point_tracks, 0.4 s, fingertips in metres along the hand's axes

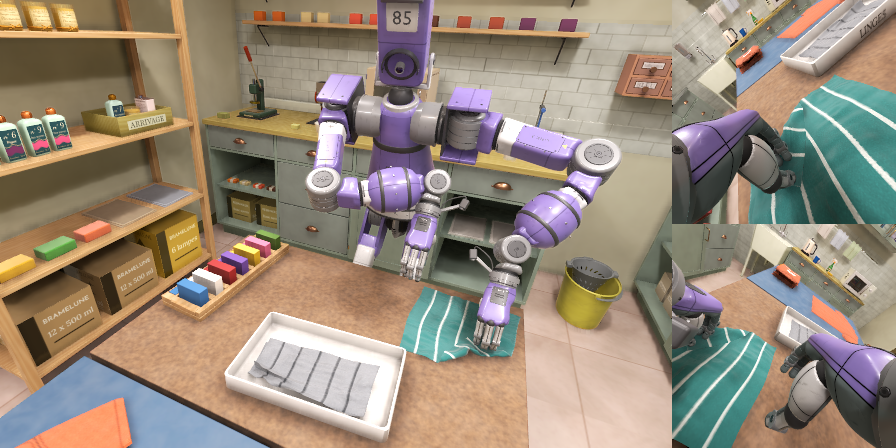R 216 116 945, -4 89 46, -45 39 -80, 60, tips 15 9 125, 21 84 126, 4 85 126, -12 85 122. L 347 272 875, -4 89 46, 46 -40 80, 14, tips 15 -32 124, 21 -61 125, 4 -61 125, -13 -62 122. Base. Camera 1449, 4 -88 -46
0: (425.5, 226.8, 0.889)
1: (422.5, 260.3, 0.977)
2: (414.1, 275.5, 0.913)
3 thumb: (0.015, 0.009, 0.125)
4 index: (0.021, 0.084, 0.126)
5 middle: (0.004, 0.085, 0.126)
6 ring: (-0.012, 0.085, 0.122)
10: (491.5, 296.8, 0.819)
11: (480.6, 331.9, 0.888)
12: (478.7, 341.0, 0.861)
13 thumb: (0.015, -0.032, 0.124)
14 index: (0.021, -0.061, 0.125)
15 middle: (0.004, -0.061, 0.125)
16 ring: (-0.013, -0.062, 0.122)
base: (0.000, 0.000, 0.000)

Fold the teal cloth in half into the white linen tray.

0: (425.5, 226.9, 0.889)
1: (422.6, 260.4, 0.976)
2: (414.2, 275.7, 0.912)
4 index: (0.021, 0.084, 0.125)
10: (497.1, 305.7, 0.794)
11: (485.6, 340.9, 0.864)
12: (483.6, 351.0, 0.836)
13 thumb: (0.015, -0.032, 0.125)
